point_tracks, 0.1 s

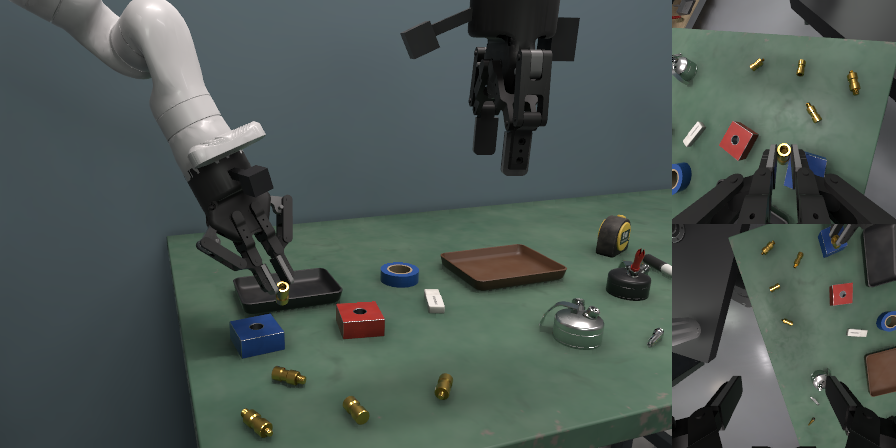R 153 -68 539, -1 95 31, -4 -31 95, 85. L -77 56 689, 47 88 6, -75 44 -49, 15. Camera 367, 0 -95 -30
0: (511.7, 14.2, 0.502)
1: (516.9, 161.8, 0.489)
2: (481.7, 140.4, 0.589)
10: (222.8, 180.9, 0.681)
11: (259.3, 276.3, 0.680)
12: (282.8, 262.4, 0.697)

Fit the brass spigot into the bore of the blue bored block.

0: (511.3, 14.2, 0.502)
1: (516.8, 161.7, 0.489)
2: (481.6, 140.4, 0.589)
10: (205.9, 187.2, 0.701)
11: (252.7, 273.7, 0.692)
12: (265.3, 265.9, 0.704)
